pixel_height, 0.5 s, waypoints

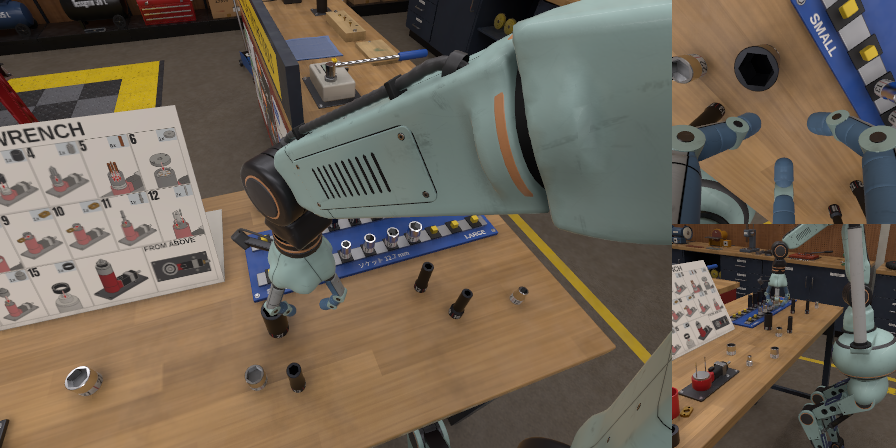R -48 466 250, -1 100 1, 75 0 67, 45, tips 0 -31 146, 27 15 146, -26 15 146. Base. Camera 565, 0 75 66, 100 0 0

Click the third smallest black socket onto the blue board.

R292358098500464500499t500500500i500500500m500500500 B500500500
